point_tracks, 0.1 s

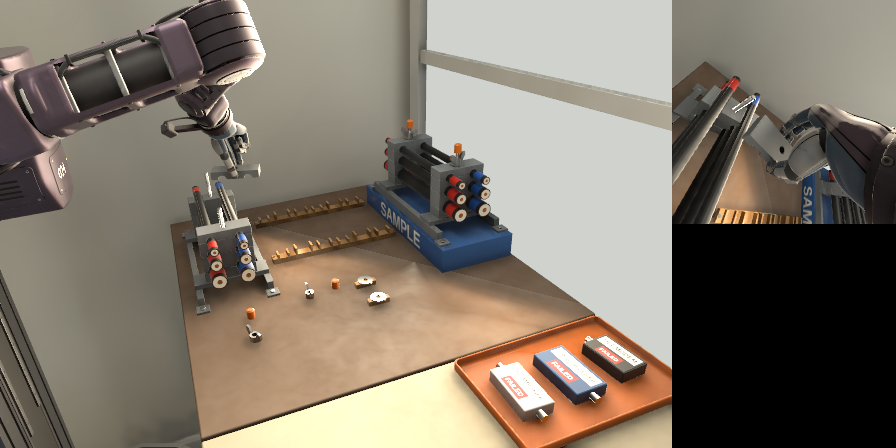R -205 -112 1035, 28 85 44, -6 -44 90, 31, tips 13 17 104, 20 60 105, 5 60 105, -9 35 48, -18 35 43. Base. Camera 529, -7 -89 -44
0: (211.6, 111.8, 0.983)
1: (232.8, 172.2, 1.013)
2: (235.6, 163.6, 1.058)
3: (0.013, 0.017, 0.104)
4: (0.020, 0.060, 0.105)
5: (0.005, 0.060, 0.105)
6: (-0.009, 0.035, 0.048)
7: (-0.018, 0.035, 0.043)
base: (0.000, 0.000, 0.000)

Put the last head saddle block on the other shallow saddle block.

0: (189.2, 103.7, 0.996)
1: (213.0, 161.5, 1.037)
2: (212.4, 156.1, 1.069)
3: (0.014, 0.036, 0.100)
4: (0.019, 0.051, 0.103)
5: (0.005, 0.051, 0.102)
6: (-0.009, 0.035, 0.047)
7: (-0.018, 0.034, 0.044)
